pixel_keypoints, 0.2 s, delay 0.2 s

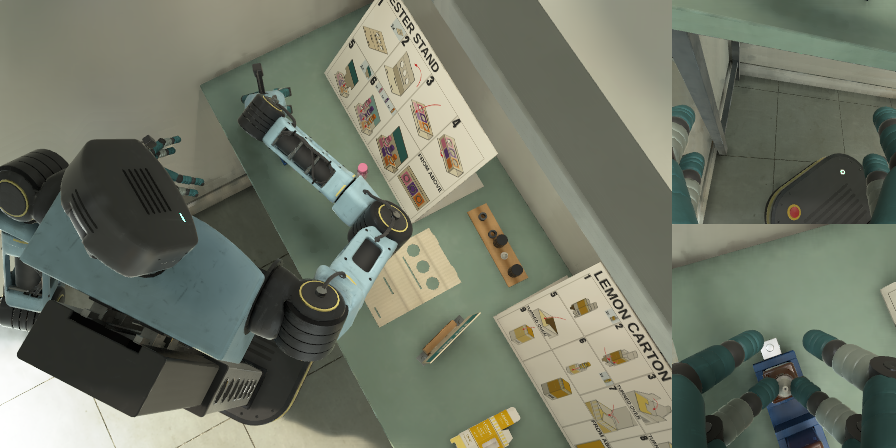R -146 -266 1377, -4 -31 95, 99 -17 -2, 25, tips 19 -21 131, 19 20 131, -19 12 131, -19 -11 130. L -348 -133 1443, 72 -9 69, 49 77 -41, 112, tips 19 66 131, 19 -66 131, -19 -66 131, -19 66 131. Base. Camera 2177, 0 -24 -97

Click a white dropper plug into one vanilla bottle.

R430334510425324509442320509t500501500i500500500m500485494r500513494 L299415500 B500500500
